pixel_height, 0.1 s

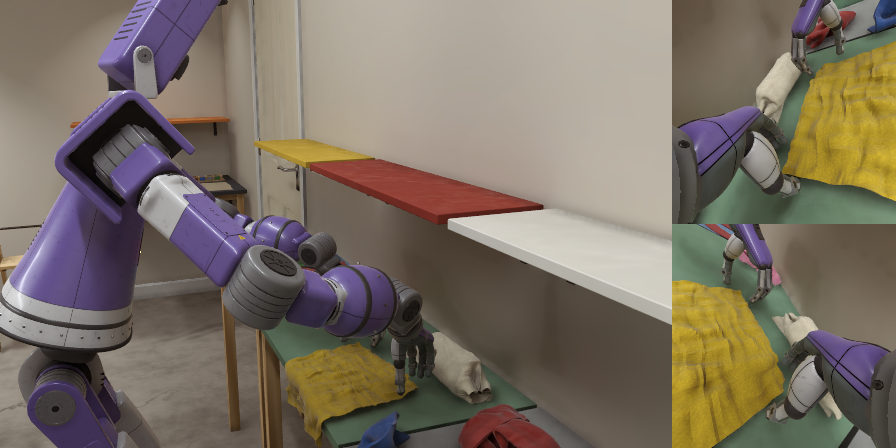R 129 571 1176, 0 100 1, 44 -1 90, 65, tips 15 7 124, 21 86 125, 4 87 125, -13 87 122. L 41 578 1396, -1 100 0, -93 -1 36, 55, tips 15 -12 124, 21 -82 126, 4 -82 125, -13 -82 122. Base. Camera 605, 0 22 98, 100 2 0

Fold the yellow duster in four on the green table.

R409381026500500500501t500500500i500500500m500500500r500500500 L357340022500495500501t500500500i500500500m500500500r500500500 B500500500
